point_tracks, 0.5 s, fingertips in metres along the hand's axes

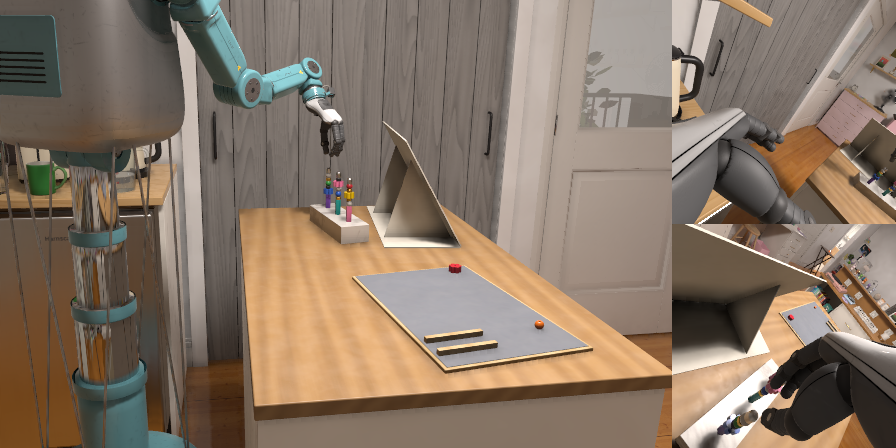R -15 -198 1674, -2 96 28, 56 24 -79, 22, tips 15 28 124, 24 65 125, 7 66 125. L -679 -326 1745, 84 47 -26, -36 12 -93, 96, tips 15 12 123, 21 -106 124, 4 -106 125. Base. Camera 463, 2 -96 -27
0: (330.2, 104.2, 1.641)
1: (325.1, 148.3, 1.691)
2: (333.7, 150.6, 1.658)
3 thumb: (0.015, 0.028, 0.124)
4 index: (0.024, 0.065, 0.125)
5 middle: (0.007, 0.066, 0.125)
10: (61.7, 89.1, 1.777)
11: (77.6, 105.9, 1.692)
12: (107.2, 107.9, 1.799)
13 thumb: (0.015, 0.012, 0.123)
14 index: (0.021, -0.106, 0.124)
15 middle: (0.004, -0.106, 0.125)
base: (0.000, 0.000, 0.000)

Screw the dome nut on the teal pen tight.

0: (332.7, 104.0, 1.626)
1: (324.0, 149.5, 1.659)
2: (339.8, 149.8, 1.659)
10: (61.8, 89.1, 1.776)
11: (77.6, 105.9, 1.691)
12: (107.2, 107.9, 1.799)
